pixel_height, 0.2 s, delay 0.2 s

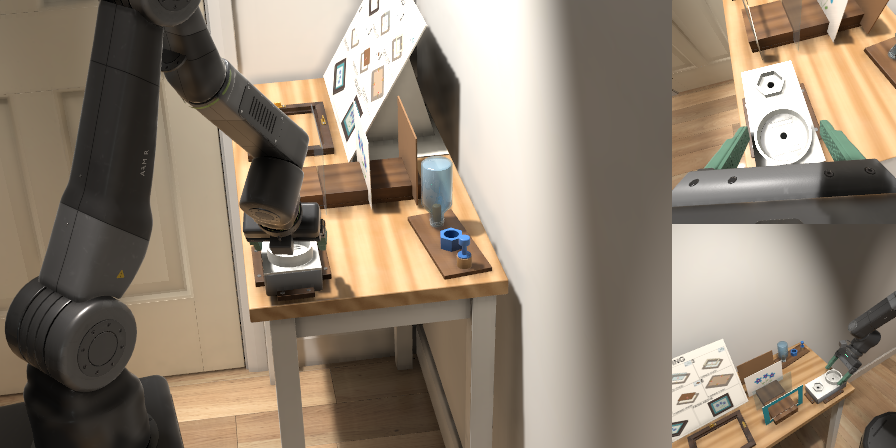R -117 919 1493, 4 76 64, 100 0 -6, 90. Base. Camera 989, -3 51 86, 100 5 0

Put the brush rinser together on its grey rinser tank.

R326225108503511498460
